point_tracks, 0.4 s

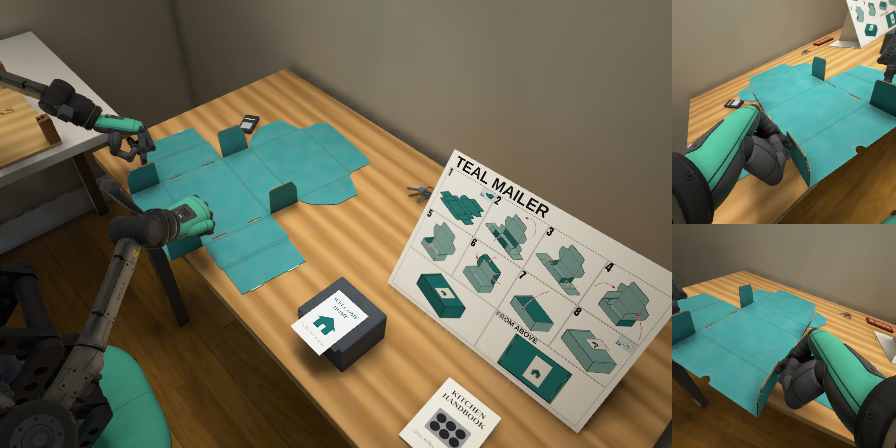R -300 3 1054, -20 34 92, 70 -60 38, 0, tips 21 44 80, 17 47 124, 6 43 74, -10 40 66, -22 39 60. L -448 -139 1200, 28 86 43, -91 38 -18, 0, tips 21 -44 80, 17 -48 125, 7 -44 74, -10 -40 66, -22 -39 60. Base. Camera 848, 0 -69 -73
0: (184.3, 202.5, 0.943)
1: (184.1, 227.3, 1.050)
2: (192.1, 221.4, 1.057)
3: (0.021, 0.044, 0.080)
4: (0.017, 0.047, 0.124)
5: (0.006, 0.043, 0.074)
6: (-0.010, 0.040, 0.066)
7: (-0.022, 0.039, 0.060)
10: (119.2, 114.4, 1.148)
11: (138.5, 165.0, 1.198)
12: (146.8, 161.9, 1.202)
13: (0.021, -0.044, 0.080)
14: (0.017, -0.048, 0.125)
15: (0.007, -0.044, 0.074)
16: (-0.010, -0.040, 0.066)
17: (-0.022, -0.039, 0.060)
base: (0.000, 0.000, 0.000)

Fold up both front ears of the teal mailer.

0: (177.0, 200.2, 1.001)
1: (179.6, 227.2, 1.106)
2: (187.2, 221.7, 1.113)
4: (0.016, 0.051, 0.125)
5: (0.006, 0.044, 0.074)
7: (-0.022, 0.039, 0.059)
10: (132.1, 136.5, 1.143)
11: (151.2, 185.1, 1.200)
12: (159.5, 181.9, 1.204)
13: (0.021, -0.045, 0.080)
14: (0.017, -0.051, 0.126)
17: (-0.022, -0.038, 0.061)
